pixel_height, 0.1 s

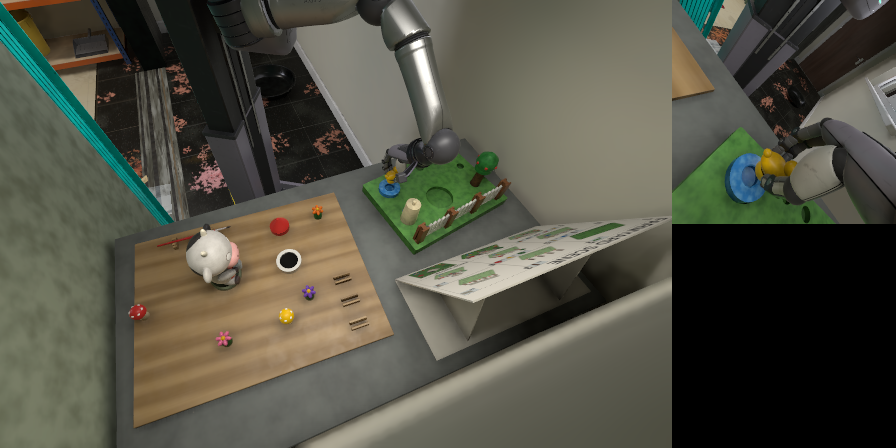R 152 610 542, -2 100 1, -48 -2 88, 21, tips 12 23 104, 20 57 106, 5 55 105, -8 36 47. Base. Camera 702, 1 84 54, 100 -1 0

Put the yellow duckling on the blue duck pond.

R392174088500497500485t501511497i499493498m500495499r500500500 B500500500
